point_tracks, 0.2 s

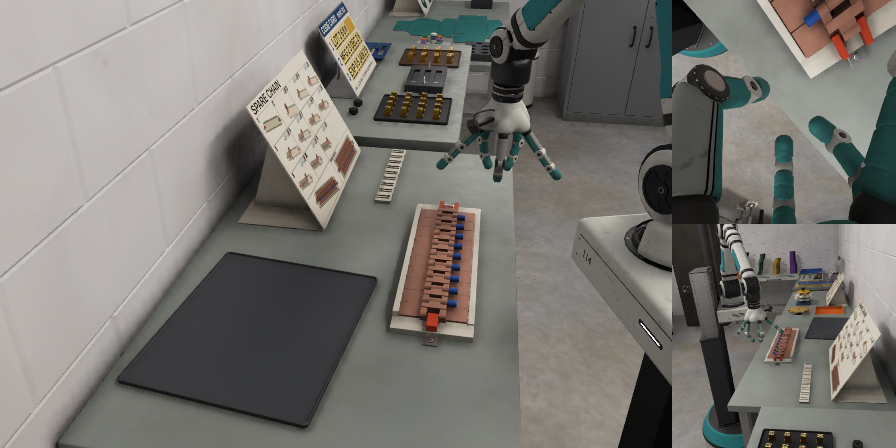R 329 -113 1345, 1 87 50, 22 -49 84, 47, tips 0 -32 146, 113 -37 129, 18 25 147, -18 25 146, -111 -36 131. Base. Camera 703, -2 -87 -50
0: (504.0, 111.5, 1.285)
1: (496.7, 174.5, 1.317)
2: (497.0, 160.7, 1.374)
3: (0.000, -0.032, 0.146)
4: (0.113, -0.037, 0.129)
5: (0.018, 0.025, 0.147)
6: (-0.018, 0.025, 0.146)
7: (-0.111, -0.036, 0.131)
base: (0.000, 0.000, 0.000)

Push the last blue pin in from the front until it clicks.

0: (508.5, 104.7, 1.280)
1: (501.5, 169.5, 1.306)
2: (501.6, 153.5, 1.373)
3: (0.000, -0.038, 0.146)
4: (0.112, -0.037, 0.130)
5: (0.022, 0.031, 0.147)
6: (-0.022, 0.031, 0.146)
7: (-0.114, -0.037, 0.128)
